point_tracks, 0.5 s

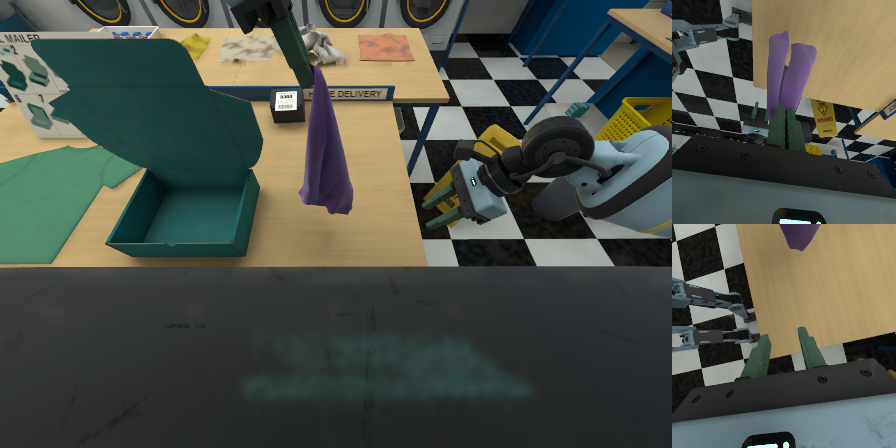R 201 -21 472, -50 42 75, 3 -86 50, 39. L -40 -197 295, 33 48 81, 2 -87 50, 2. Base. Head 0 60. Camera 561, 0 -50 -87
0: (488.6, 181.1, 0.382)
1: (433.3, 225.3, 0.458)
2: (428.0, 201.8, 0.487)
10: (243.9, -65.8, 0.198)
11: (305.1, 68.9, 0.300)
12: (303.6, 77.7, 0.290)
base: (0.000, 0.000, 0.000)
head: (-0.001, 1.049)

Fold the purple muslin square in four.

0: (488.7, 181.1, 0.382)
1: (433.3, 225.3, 0.458)
2: (428.1, 201.8, 0.487)
10: (243.9, -65.9, 0.197)
11: (305.2, 69.2, 0.300)
12: (303.7, 77.3, 0.290)
